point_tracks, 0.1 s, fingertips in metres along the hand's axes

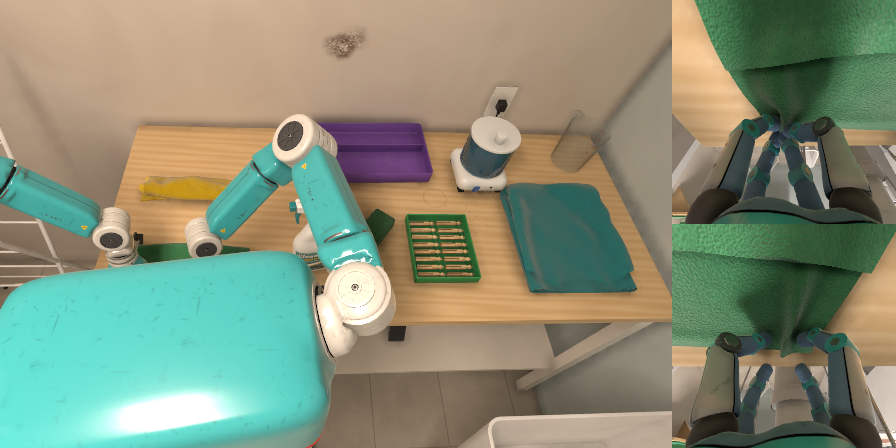R -287 190 1024, -7 75 66, 74 49 -47, 42, tips 0 -27 122, 28 0 122, 0 28 123, -28 0 123. L -468 171 1015, -6 75 65, 67 -45 58, 0, tips 0 7 117, 12 0 124, 0 -6 125, 0 0 126. Base. Camera 992, 7 -56 -83
0: (208.2, 268.5, 0.944)
1: (206.9, 295.2, 1.038)
2: (222.5, 310.0, 1.009)
3 thumb: (0.000, -0.027, 0.122)
4 index: (0.028, 0.000, 0.122)
5 middle: (0.000, 0.028, 0.123)
6 ring: (-0.028, 0.000, 0.123)
10: (123.7, 260.1, 0.937)
11: (141.0, 293.2, 1.021)
12: (133.0, 297.9, 1.010)
13 thumb: (0.000, 0.007, 0.117)
14 index: (0.012, 0.000, 0.124)
15 middle: (0.000, -0.006, 0.125)
16 ring: (0.000, 0.000, 0.126)
base: (0.000, 0.000, 0.000)

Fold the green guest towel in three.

0: (208.4, 268.9, 0.948)
1: (208.0, 296.5, 1.040)
2: (221.8, 309.6, 1.014)
3 thumb: (0.000, -0.024, 0.123)
4 index: (0.026, 0.000, 0.123)
5 middle: (0.000, 0.023, 0.123)
6 ring: (-0.023, 0.000, 0.123)
10: (123.8, 260.2, 0.938)
11: (141.1, 293.2, 1.022)
12: (133.1, 297.9, 1.010)
13 thumb: (0.000, -0.007, 0.107)
14 index: (-0.025, 0.000, 0.091)
15 middle: (0.000, 0.032, 0.086)
16 ring: (0.041, 0.000, 0.087)
